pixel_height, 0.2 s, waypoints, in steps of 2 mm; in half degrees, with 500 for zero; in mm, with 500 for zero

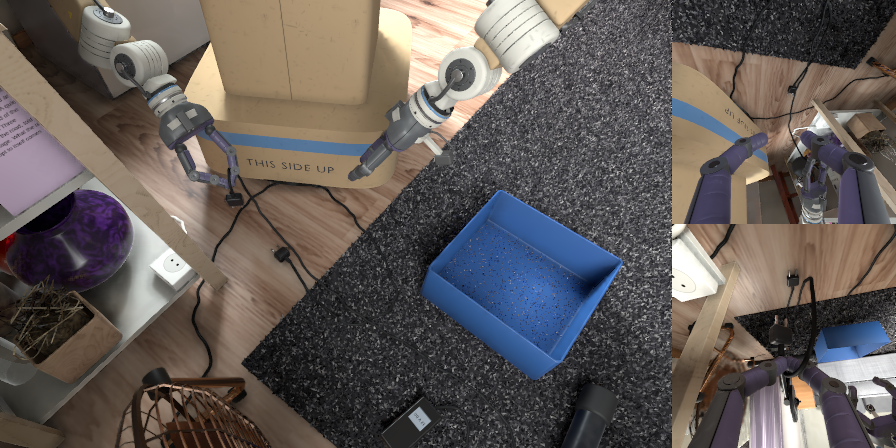R -204 562 493, 53 68 -51, 76 -12 63, 0, tips 0 -3 143, 0 6 146. L 36 528 498, -58 81 6, -39 -21 -90, 37, tips 0 27 146, 0 -26 147. Camera 792, -1 82 58, 100 1 0

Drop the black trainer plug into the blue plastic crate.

R240180117500491498500t500529479i500456461 L351169129505484507501t500500500i500499500
